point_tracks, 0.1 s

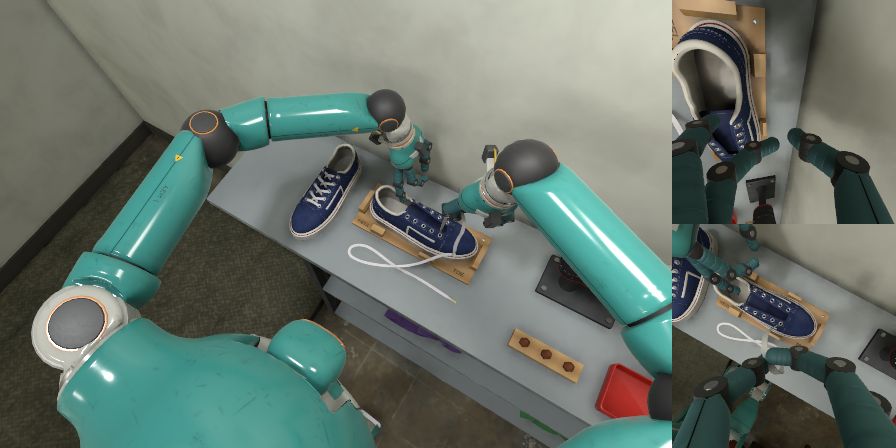R 238 -15 725, 1 23 97, 100 2 -2, 15, tips 0 -17 146, 12 -8 133, -12 38 146. L 190 -117 890, 45 34 83, 48 -87 10, 37, tips 0 12 145, 12 -72 147, -12 -12 146. Base. Camera 1693, -10 -42 -90
0: (490.8, 195.1, 0.608)
1: (456.9, 214.8, 0.725)
2: (476.2, 215.1, 0.724)
3: (0.000, -0.017, 0.146)
4: (0.012, -0.008, 0.133)
5: (-0.012, 0.038, 0.146)
10: (404.1, 143.0, 0.790)
11: (426.6, 159.2, 0.892)
12: (414.7, 181.3, 0.887)
13: (0.000, 0.012, 0.145)
14: (0.012, -0.072, 0.147)
15: (-0.012, -0.012, 0.146)
base: (0.000, 0.000, 0.000)

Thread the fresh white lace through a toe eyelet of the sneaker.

0: (488.9, 193.5, 0.613)
1: (456.6, 212.8, 0.731)
2: (475.0, 214.3, 0.729)
3: (0.000, -0.015, 0.145)
4: (0.012, -0.007, 0.133)
5: (-0.012, 0.038, 0.147)
10: (404.0, 143.0, 0.790)
11: (426.5, 159.3, 0.892)
12: (414.8, 181.1, 0.887)
